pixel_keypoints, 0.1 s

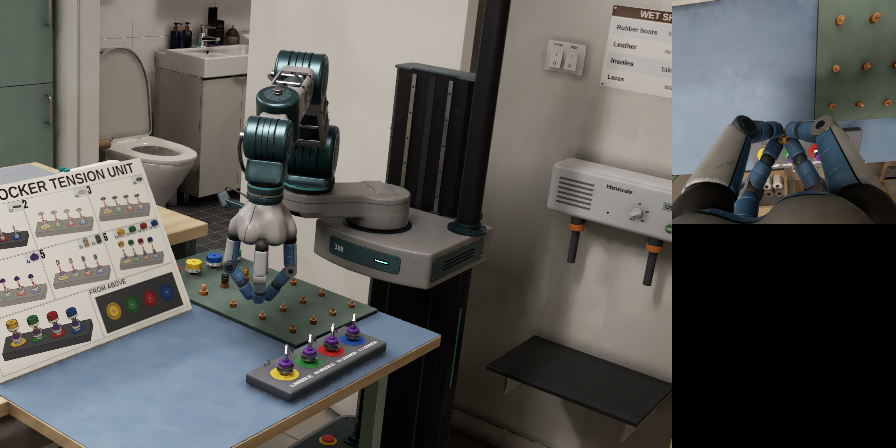R -129 111 1584, -8 95 32, 100 6 7, 11, tips 0 -15 157, 15 0 157, 0 15 158, -15 0 157. Base. Camera 722, 9 -95 -31

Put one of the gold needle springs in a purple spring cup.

R440513472430616472442617472t500505498i494500497m500492496r507500497 B500500500
